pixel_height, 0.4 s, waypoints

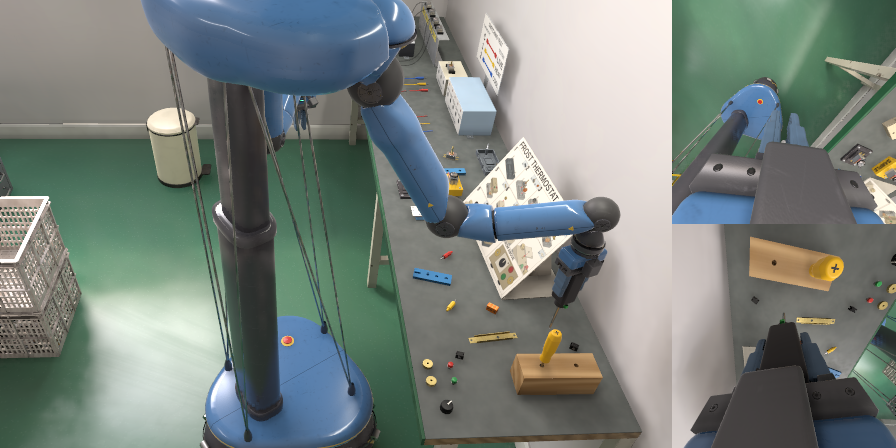R 585 1007 941, -1 100 0, -92 0 -38, 46. L -79 1061 1690, 0 100 0, 94 0 33, 13. Base. Camera 1246, 3 66 75, 100 -4 0

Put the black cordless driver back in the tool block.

R599319241500541499490 L299124185 B500500500
